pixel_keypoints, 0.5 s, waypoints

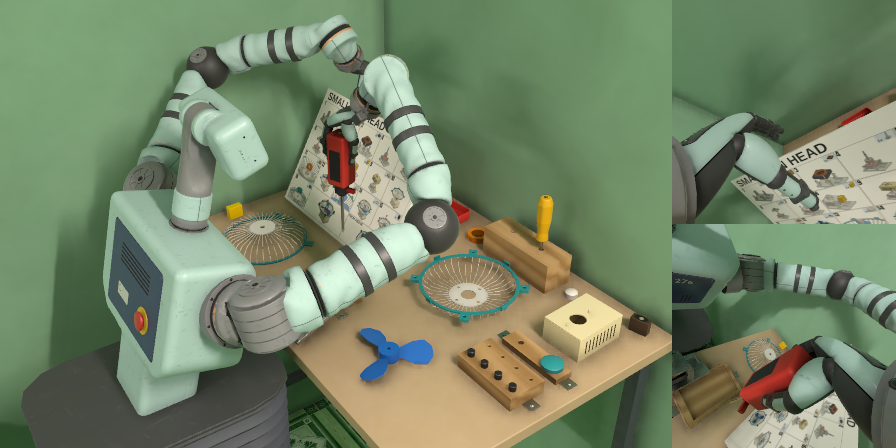R 9 -131 1492, 1 87 50, -77 -31 56, 36, tips 13 14 105, 20 62 105, 4 62 104. L 74 -272 1723, 4 84 53, -61 45 -66, 81, tips 13 10 103, 18 -89 104, 3 -90 105. Base. Camera 1006, -5 -84 -54

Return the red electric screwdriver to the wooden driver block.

R497308494507400498491392492t501532490i499484496m500483493 L526237495515327495541303495 B518499500
